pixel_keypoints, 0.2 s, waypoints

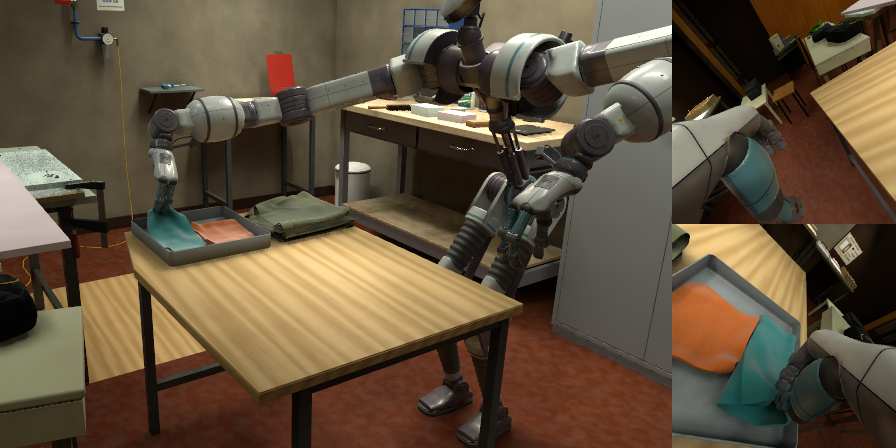R -524 -51 1927, -26 92 28, 33 36 -87, 0, tips 23 52 150, 30 72 154, 6 69 152. L 372 57 1271, -10 96 25, 77 -8 63, 80, tips 21 -8 153, 30 -108 155, 5 -108 155. Base. Camera 1372, 3 -95 -31

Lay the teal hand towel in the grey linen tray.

R334420501325474502326478503t502522490i499482493m500494497 L697453500701537501670546499t500500500i500500500m500500500 B500500500
